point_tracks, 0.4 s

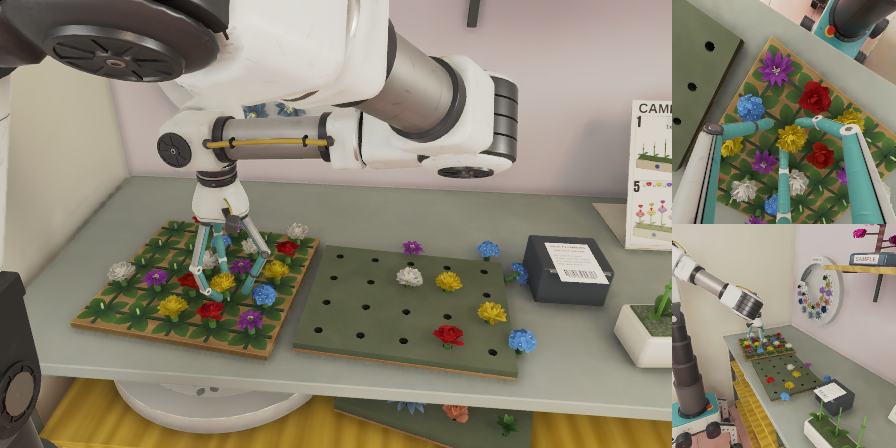R -178 107 895, -1 85 52, -99 -7 10, 37, tips 0 -25 199, 22 13 199, -22 12 199. Base. Camera 604, 1 -86 -52
0: (222.2, 225.6, 0.833)
1: (245.9, 287.5, 0.893)
2: (212.9, 284.8, 0.898)
3: (0.000, -0.025, 0.199)
4: (0.022, 0.013, 0.199)
5: (-0.022, 0.012, 0.199)
base: (0.000, 0.000, 0.000)

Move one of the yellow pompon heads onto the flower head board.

0: (223.5, 224.6, 0.832)
1: (247.1, 286.8, 0.891)
2: (214.0, 284.0, 0.897)
3: (0.000, -0.026, 0.199)
5: (-0.022, 0.013, 0.199)
